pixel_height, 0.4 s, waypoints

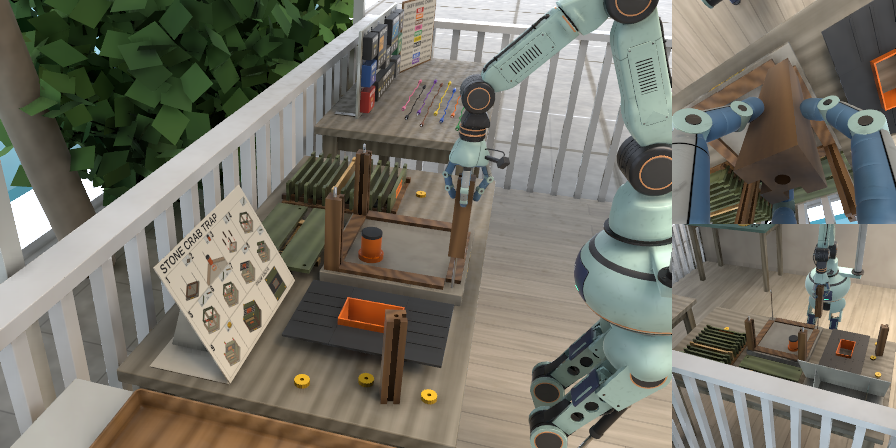R 325 655 1383, 1 100 -1, -97 1 -25, 40, tips 0 -29 146, 22 12 146, -26 15 146. Base. Camera 951, 1 47 88, 100 -3 0

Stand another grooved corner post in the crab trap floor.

R461223223500500500485t500511496i496496498m512488494 B500500500
